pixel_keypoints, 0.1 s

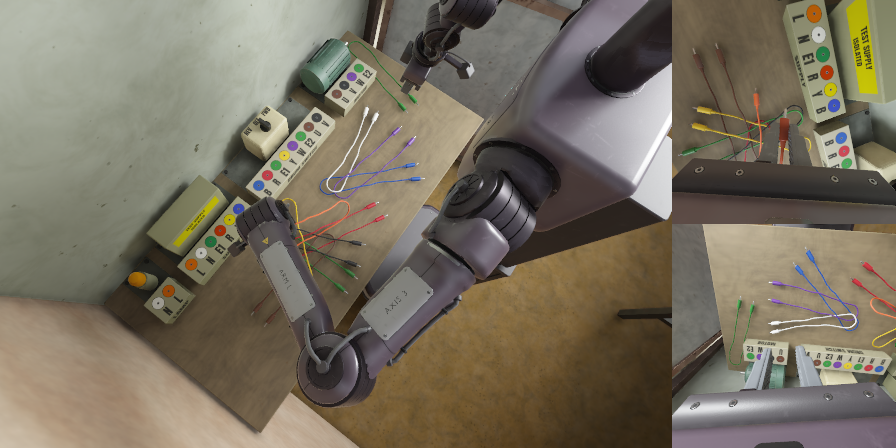R 176 -338 918, -11 13 99, -46 87 -16, 30. L -177 33 953, -27 19 94, -50 -87 3, 11. Base. Camera 1939, 5 -25 -97

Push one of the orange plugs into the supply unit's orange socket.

R589245500 L431504425427505437432516439 B500500500
